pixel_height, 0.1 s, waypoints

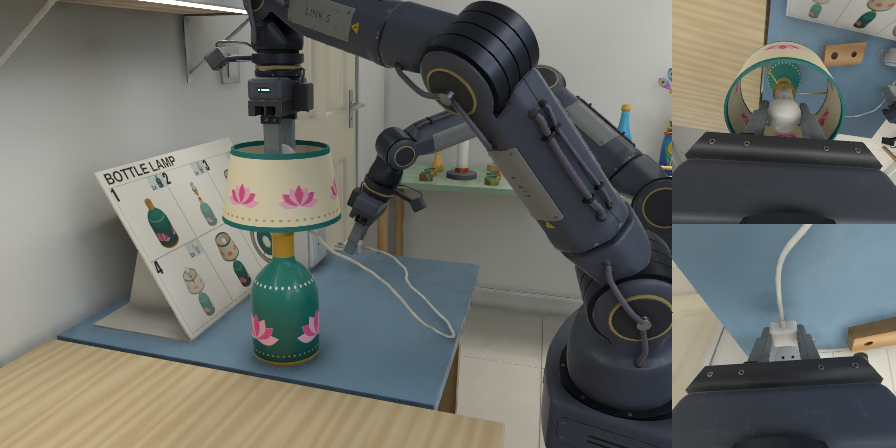R 34 384 1173, -37 92 13, -33 0 -94, 35. L -78 151 820, -1 100 0, 24 0 97, 43. Camera 440, 0 28 96, 100 1 0

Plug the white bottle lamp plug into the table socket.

R353243057500500500465 L280172279501500499490
